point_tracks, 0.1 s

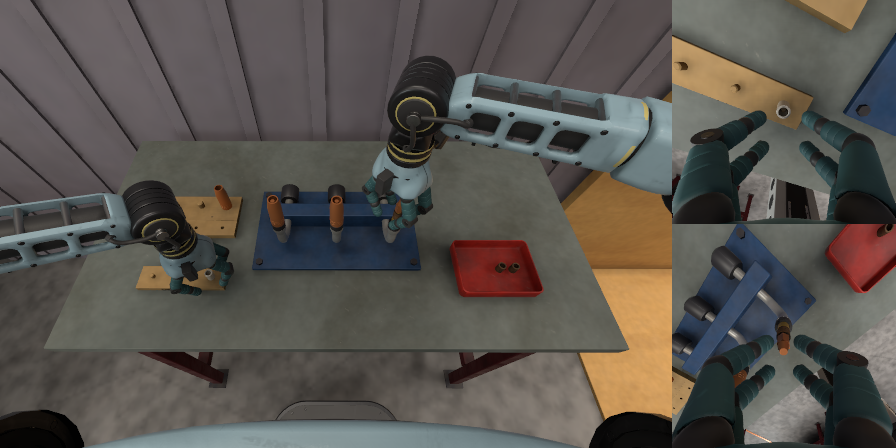R 98 -23 550, 0 55 83, 67 62 -41, 19, tips 18 -18 131, 19 18 131, -19 18 131, -19 -18 131. L -251 105 626, 0 55 84, 92 -32 21, 35, tips 19 25 131, 19 -25 131, -19 -24 131, -19 25 131. Base. Head 0 57. Camera 631, 0 -55 -84
0: (405.1, 159.6, 0.450)
1: (384.0, 203.0, 0.558)
2: (401.0, 216.7, 0.542)
3: (0.018, -0.018, 0.131)
4: (0.019, 0.018, 0.131)
5: (-0.019, 0.018, 0.131)
6: (-0.019, -0.018, 0.131)
10: (182.0, 247.0, 0.525)
11: (220.5, 271.8, 0.632)
12: (192.3, 281.8, 0.620)
13: (0.019, 0.025, 0.131)
14: (0.019, -0.025, 0.131)
15: (-0.019, -0.024, 0.131)
16: (-0.019, 0.025, 0.131)
base: (0.000, 0.000, 0.000)
head: (0.003, 0.990)

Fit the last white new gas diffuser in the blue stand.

0: (400.1, 154.5, 0.456)
1: (386.6, 195.7, 0.567)
2: (390.2, 213.8, 0.546)
3: (0.018, -0.017, 0.131)
10: (182.0, 247.0, 0.526)
11: (220.5, 271.8, 0.632)
12: (192.3, 281.7, 0.620)
